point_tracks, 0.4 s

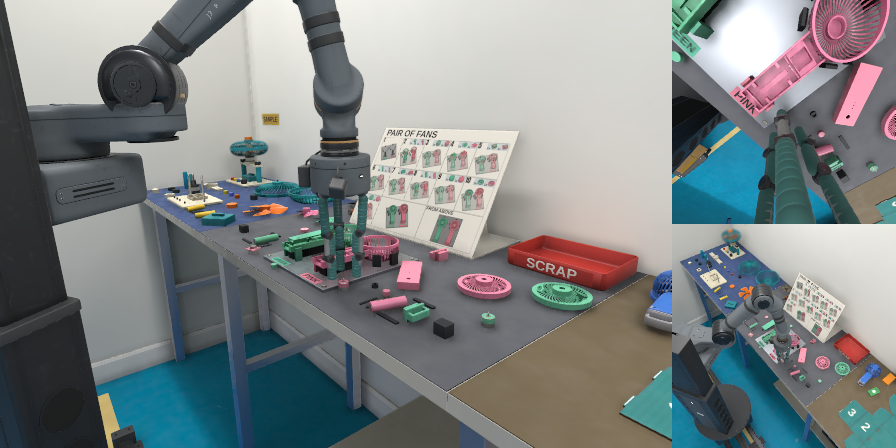R 12 77 765, 3 96 26, 77 -19 61, 34. Base. Camera 319, -3 -96 -26
0: (340.1, 200.4, 0.733)
1: (330.2, 270.7, 0.749)
2: (353.3, 263.0, 0.782)
base: (0.000, 0.000, 0.000)

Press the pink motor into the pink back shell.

0: (340.2, 205.2, 0.737)
1: (330.3, 275.3, 0.751)
2: (353.5, 267.6, 0.784)
